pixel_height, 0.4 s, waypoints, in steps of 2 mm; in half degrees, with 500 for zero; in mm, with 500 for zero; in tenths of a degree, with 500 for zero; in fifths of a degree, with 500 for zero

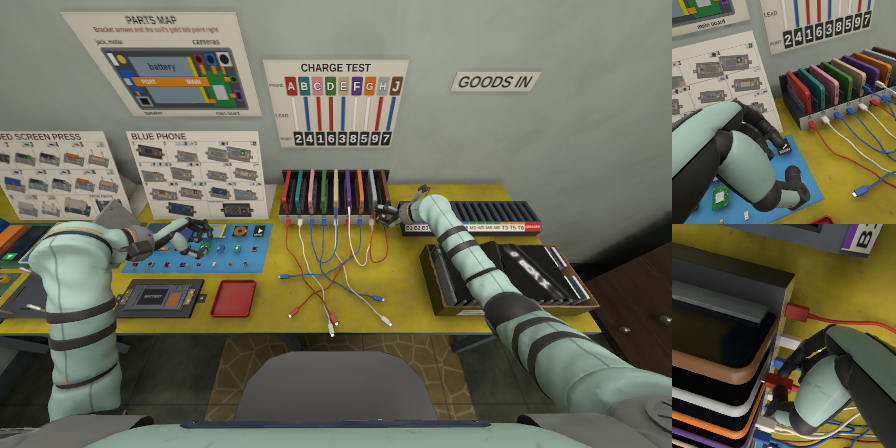R 122 555 491, -83 10 55, 4 99 -13, 2, tips 11 28 91, 16 48 93, 6 38 52. L -285 430 280, 57 82 3, 5 0 -100, 14, tips 14 -21 91, 14 -58 91, 6 -37 62. Base. Head 0 49. Camera 1443, 0 79 62, 100 0 0

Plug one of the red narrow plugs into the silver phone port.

R372209444498501500498t507526481i506476478m500500500 L210243506500500500501t500500500i500500500m500500500 B500500500
